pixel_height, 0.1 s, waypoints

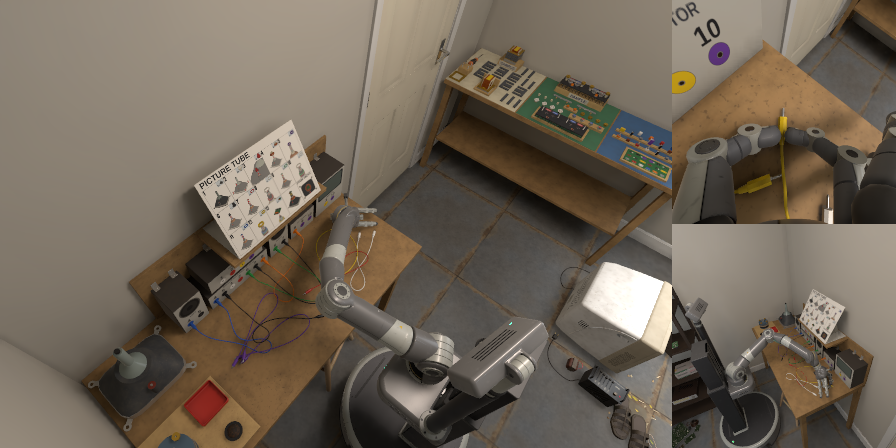R 158 1451 1104, 13 78 61, 99 -12 -6, 4, tips 0 -16 158, 30 127 155, 0 11 160, -30 125 156. Camera 1460, 6 81 59, 100 -7 0

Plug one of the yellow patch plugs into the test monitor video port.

R347215016500499500496t500523483m500466472r500501499
